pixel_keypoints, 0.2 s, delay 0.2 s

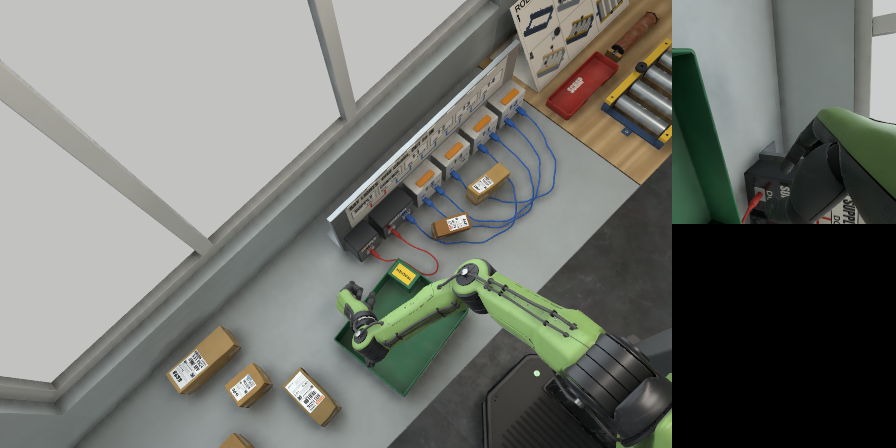R 71 177 1524, 44 -37 82, -88 -33 33, 17, tips 15 24 124, 15 69 125, 7 43 74, -10 40 66. Base. Camera 1621, -15 -33 -93

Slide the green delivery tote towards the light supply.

R506628529534614529521600531t500500500i500500500m500500500r500500500 B500500500
